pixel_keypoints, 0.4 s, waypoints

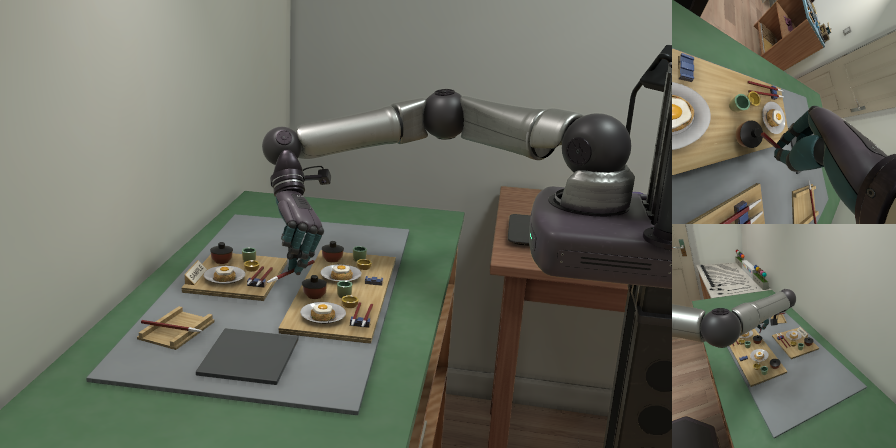R -75 78 1541, -25 96 11, 62 25 -74, 0, tips 15 39 125, 17 54 126, 6 44 65, -10 42 58, -22 41 53. Base. Camera 689, 3 -94 -34

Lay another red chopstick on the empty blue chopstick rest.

R527450570515538554524539559t501509497i501490497m500500500r500500500l501499501 B500500500
